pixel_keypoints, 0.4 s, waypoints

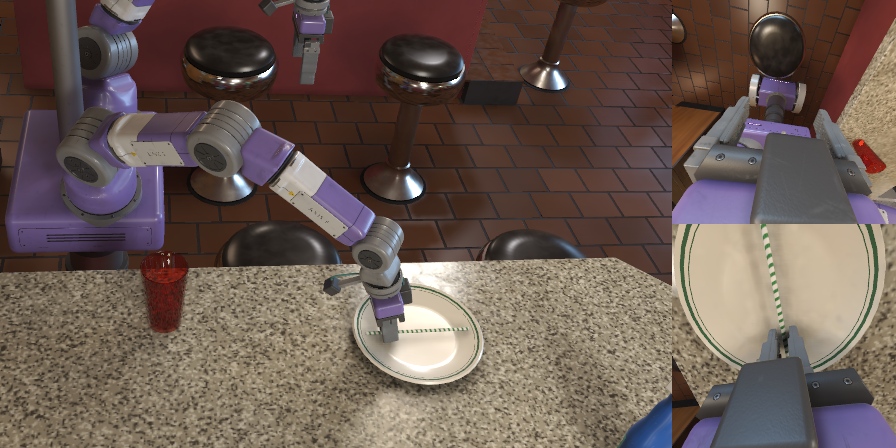R 95 193 1492, 12 72 69, 18 67 -72, 16. L -66 -323 1667, -14 75 65, 17 67 -73, 94. Camera 1129, 14 -75 -65

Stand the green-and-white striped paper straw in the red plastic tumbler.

R547592499550647498553666501
